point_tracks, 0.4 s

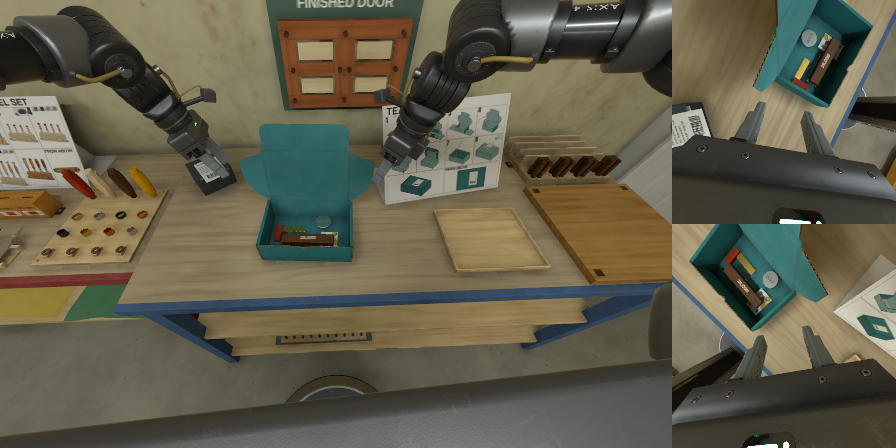R 108 -121 571, -29 51 81, 50 -65 58, 51. L -276 -144 609, 39 53 75, 26 72 -64, 51. Base. Camera 619, 0 -62 -78
0: (409.9, 127.3, 0.473)
1: (375.8, 178.5, 0.550)
2: (387.7, 162.4, 0.591)
10: (179.9, 123.7, 0.519)
11: (221.7, 172.9, 0.586)
12: (222.7, 156.5, 0.631)
base: (0.000, 0.000, 0.000)

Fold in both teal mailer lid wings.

0: (394.1, 105.7, 0.528)
1: (375.5, 161.3, 0.596)
2: (374.2, 144.7, 0.642)
10: (190.5, 115.9, 0.558)
11: (224.3, 165.7, 0.619)
12: (231.9, 149.4, 0.665)
